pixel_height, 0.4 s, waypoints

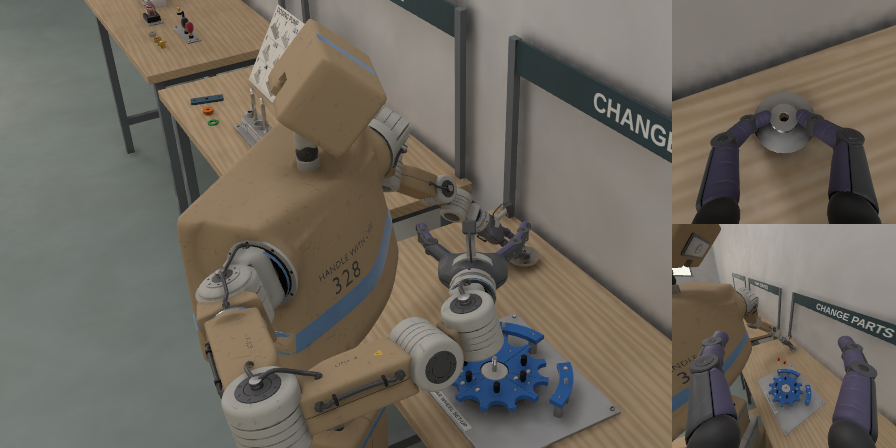R 145 727 1072, 13 7 99, 99 -2 -13, 126, tips 0 -74 146, 0 74 147. L 378 1333 1857, 73 68 7, 9 1 -100, 26, tips 0 21 145, 0 -21 146. Base. Camera 1365, -4 55 84, 100 7 0

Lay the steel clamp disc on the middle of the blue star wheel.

R472229638500500500500 L522244048500500500485t500467483i500547470 B500500500
